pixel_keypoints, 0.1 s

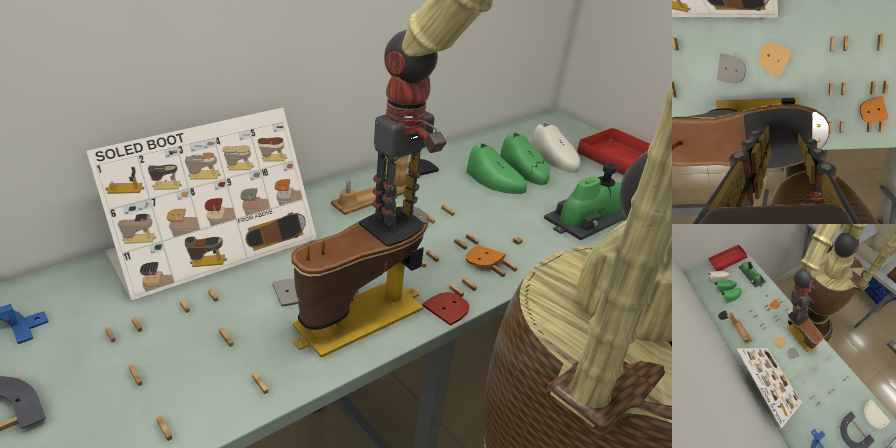R 110 -30 1136, -2 83 56, 82 -30 48, 40. Base. Camera 835, 2 -83 -56

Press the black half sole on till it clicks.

R554361508537458506561443509 B500500500
